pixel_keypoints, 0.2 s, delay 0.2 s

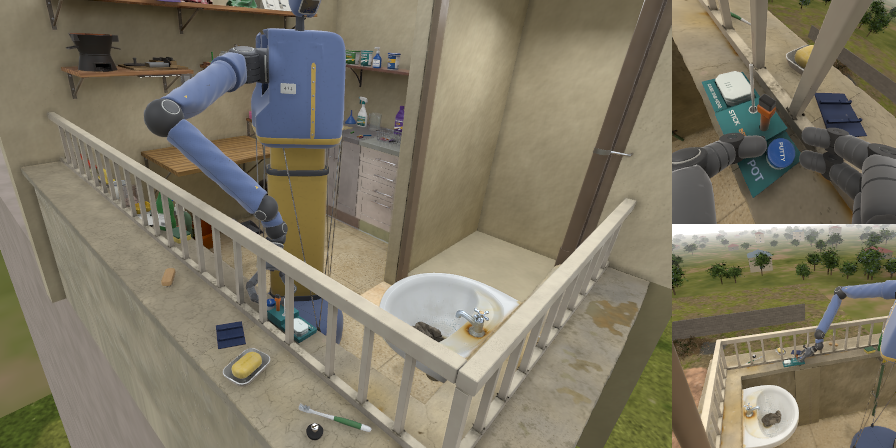R -219 266 1333, -3 94 -34, -97 -11 -21, 38, tips 0 -31 158, 15 29 160, -15 29 160. Base. Camera 1693, 5 -90 -43

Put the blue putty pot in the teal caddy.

R436565499443619499423616498t500496502i500500500m500500500 B500500500
